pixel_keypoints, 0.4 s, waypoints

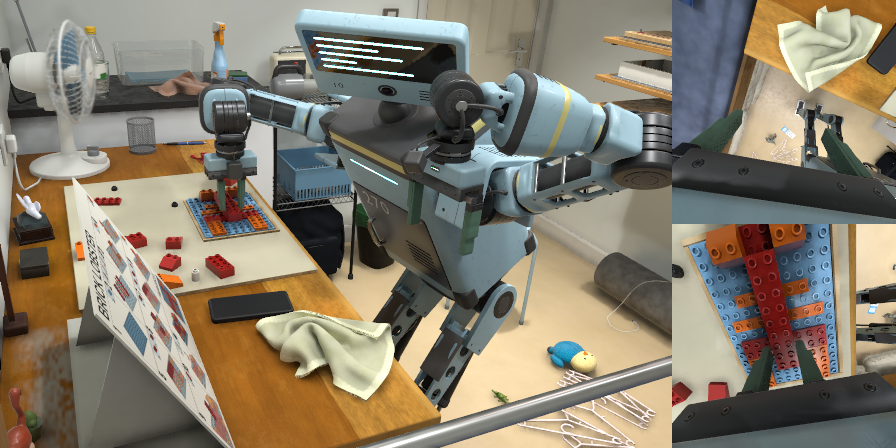R -243 -47 1474, -4 91 42, 92 -13 37, 33. L 160 11 982, -5 91 42, -55 -37 74, 110. Base. Camera 645, 5 -91 -42

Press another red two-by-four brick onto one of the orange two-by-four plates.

R393367523383439524405438519 L611399500 B500500500
